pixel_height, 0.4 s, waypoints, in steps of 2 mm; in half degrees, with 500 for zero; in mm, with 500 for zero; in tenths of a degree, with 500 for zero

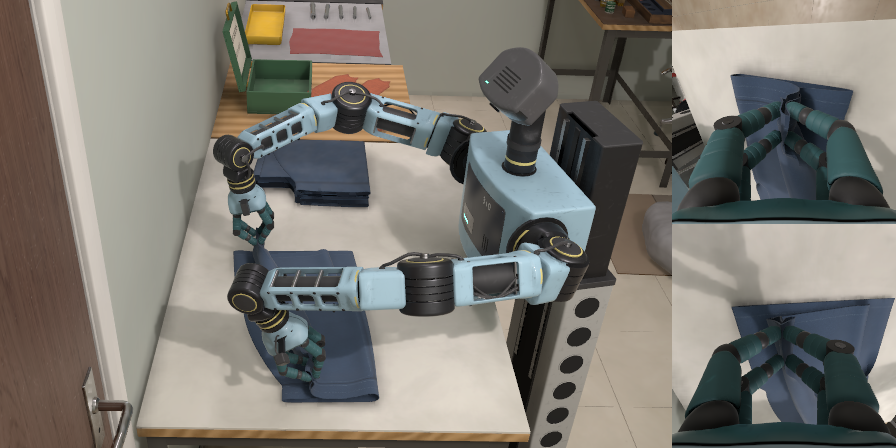R -148 1039 1468, 21 98 1, 98 -21 5, 0, tips 18 -9 129, 19 7 128, -19 8 129, -19 -7 129. L -13 1055 1066, 49 87 3, -87 49 -5, 0, tips 19 9 128, 19 -7 129, -19 -9 129, -19 6 128. Base. Camera 1914, 2 56 83, 100 -3 0

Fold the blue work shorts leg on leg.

R274218459500500500500t500525484i500465471m500463470r500537470 L322358439499501512500t500476485i500536471m500537470r500464471 B500500500
